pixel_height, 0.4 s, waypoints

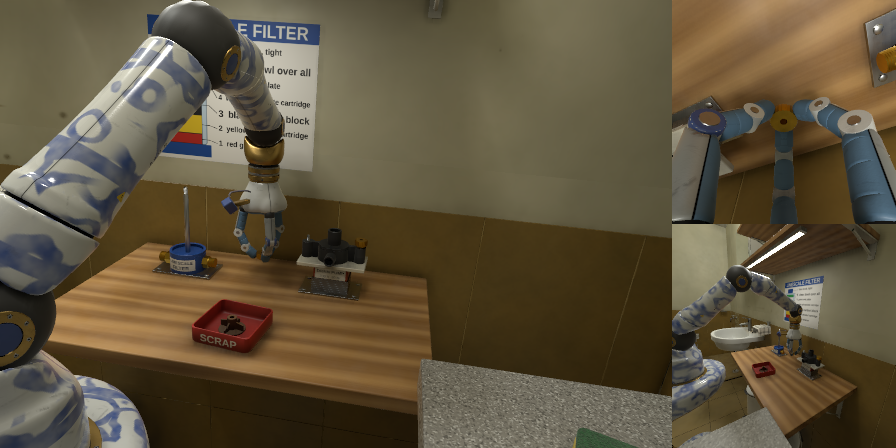R -124 353 846, 0 100 -1, -44 1 90, 19, tips 0 -18 146, 15 9 146, -15 8 146. Base. Camera 414, 2 32 95, 100 -7 0

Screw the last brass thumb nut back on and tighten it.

R270233104499408501485t500517492i479488487m519489488 B500500500
